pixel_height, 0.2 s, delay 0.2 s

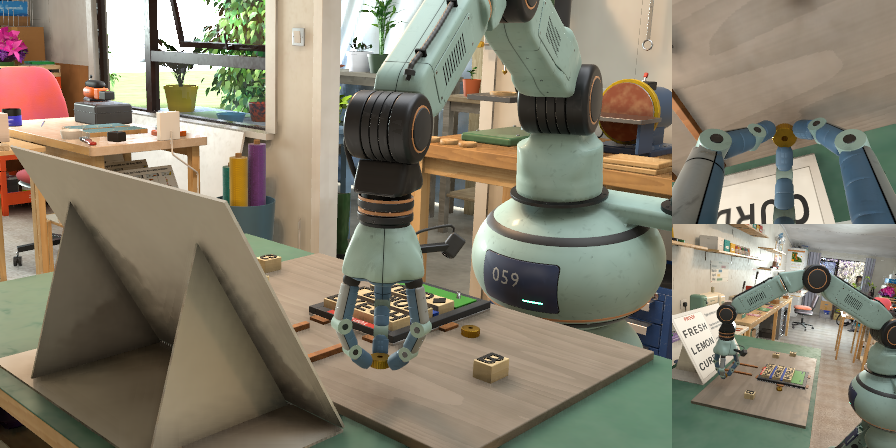R 56 353 874, -1 100 0, -7 0 -100, 21, tips 0 -18 146, 17 9 146, -16 10 146. Base. Camera 412, 0 23 97, 100 -2 0

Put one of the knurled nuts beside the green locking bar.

R409312076501417500485t500505498i495497497m505496498
